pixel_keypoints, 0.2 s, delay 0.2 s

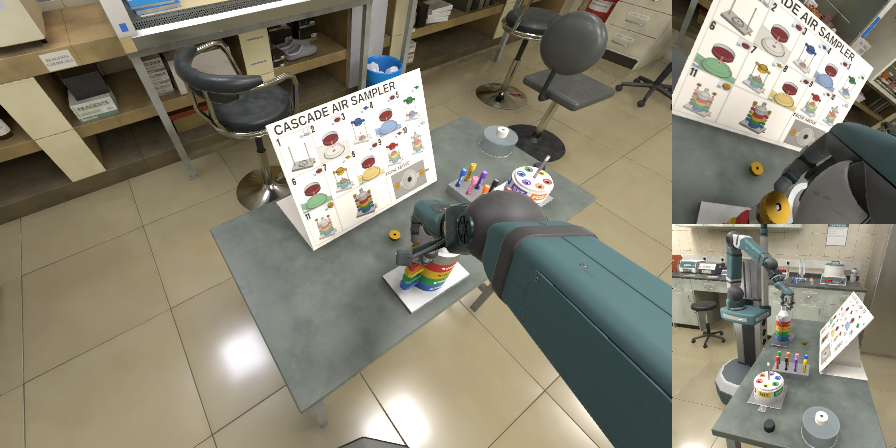R 145 42 535, 0 62 79, -2 -79 62, 17, tips 12 25 124, 18 69 125, 7 44 70. Base. Head 70 52. Camera 1422, 0 -62 -79

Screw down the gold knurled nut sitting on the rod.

R599466500583542510581528490t490515500i510487499m500500499 B500500500
